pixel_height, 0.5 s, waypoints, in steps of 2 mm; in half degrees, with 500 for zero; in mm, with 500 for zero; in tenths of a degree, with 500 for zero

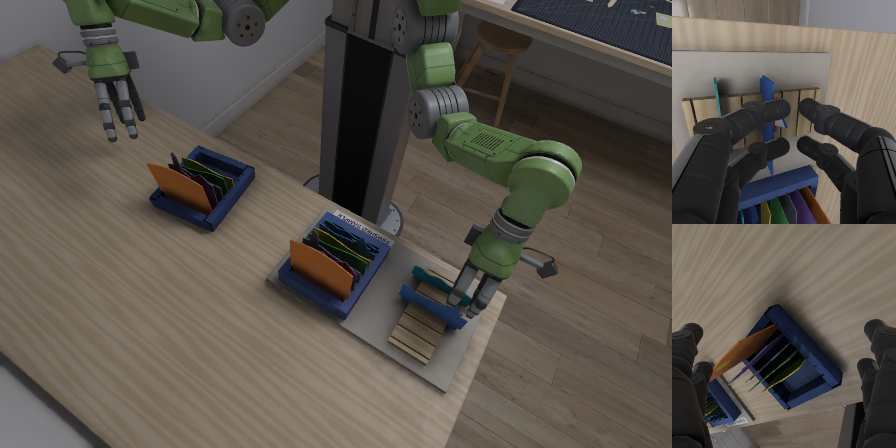R -391 595 637, 12 89 -45, -27 46 84, 126, tips 19 -74 147, 18 74 147, -18 74 147, -18 -74 147. L 263 638 289, -20 92 -33, -48 -39 -79, 6, tips 18 19 147, 18 -3 143, -18 -2 143, -18 20 146. Base. Camera 1574, 5 82 56, 100 -6 0

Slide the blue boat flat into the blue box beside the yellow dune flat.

R127123490t500500500i500500500m500500500r500499500 L454310440501502500501i500499500m500500500r500500501 B500500500
